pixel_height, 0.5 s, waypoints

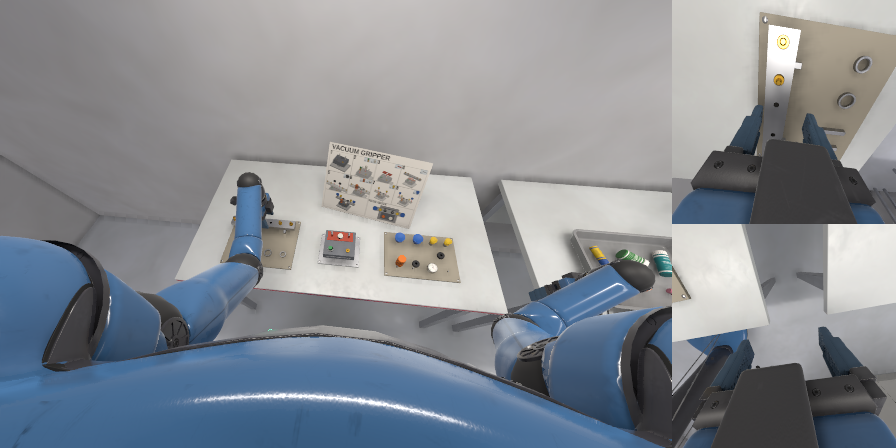R 689 744 168, 0 100 0, 99 0 -10, 94. L -288 804 504, 0 100 0, -15 0 -99, 58. Base. Head 6 59. Camera 894, 0 86 51, 100 0 0

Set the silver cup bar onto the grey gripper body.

R550297150 L258217082501501501500 B500500500
